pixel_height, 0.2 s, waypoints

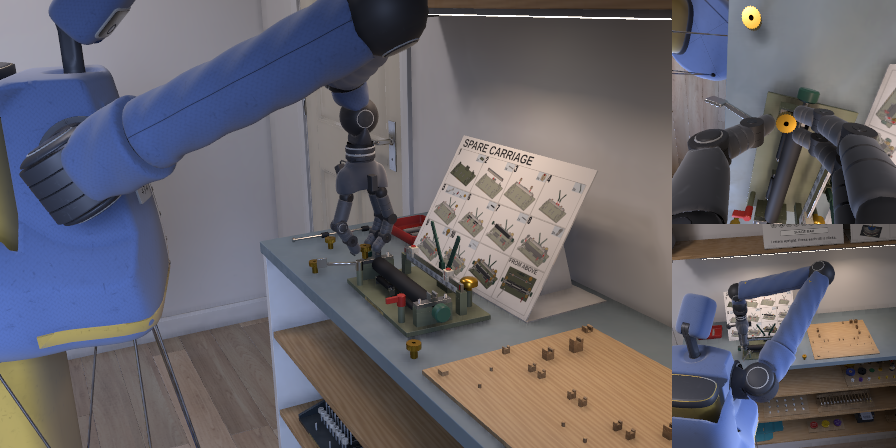R 34 502 1457, 0 100 1, 86 -1 50, 21, tips 0 -22 177, 15 21 179, -15 22 178. Base. Camera 597, -1 30 95, 100 5 0

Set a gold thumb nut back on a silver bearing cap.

R363241095500498500502t500499500i500502500m500501500 B500501500
